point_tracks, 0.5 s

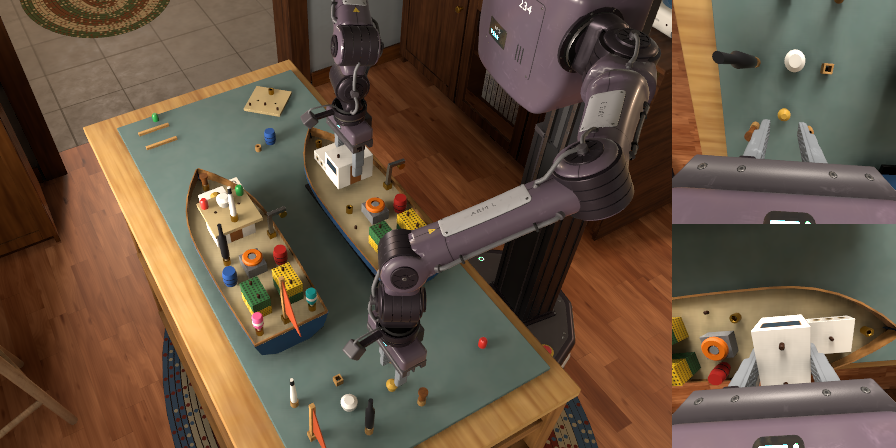R 28 -134 1439, 1 66 75, -49 -65 58, 58. L 101 254 1185, 1 66 75, -49 -65 59, 36. Base. Camera 1135, -1 -66 -75
0: (348.3, 115.8, 1.349)
1: (357.4, 170.9, 1.417)
2: (339.1, 149.1, 1.462)
10: (396.2, 330.3, 1.095)
11: (384.0, 355.5, 1.202)
12: (401.2, 380.3, 1.169)
base: (0.000, 0.000, 0.000)

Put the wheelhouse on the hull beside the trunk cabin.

0: (348.3, 120.1, 1.359)
1: (356.2, 173.3, 1.429)
2: (340.2, 154.1, 1.469)
10: (396.0, 337.7, 1.114)
11: (384.0, 361.9, 1.220)
12: (400.9, 386.5, 1.187)
